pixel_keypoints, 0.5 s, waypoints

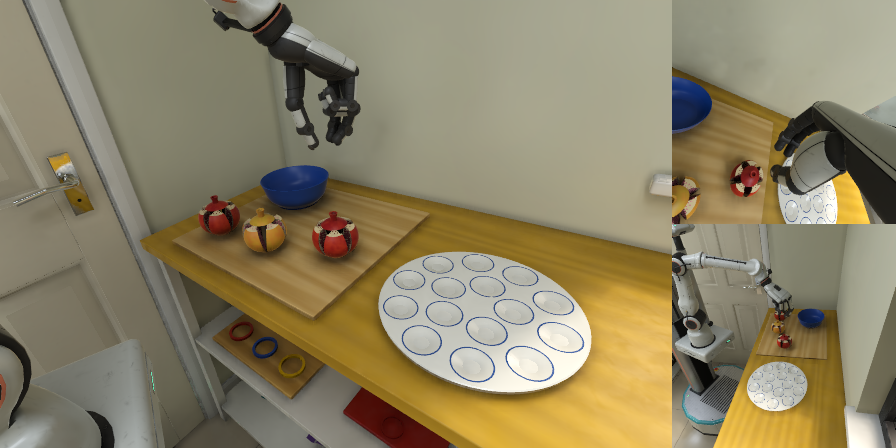R -24 -167 667, 8 88 48, 83 -33 45, 25, tips 21 43 176, 33 90 178, 9 90 178, -14 57 94, -31 56 84. Base. Camera 452, -9 -87 -48

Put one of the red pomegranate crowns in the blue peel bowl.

R488373593483464585503454586t500500500i500500500m500500500r500500500l501500499 B500500500
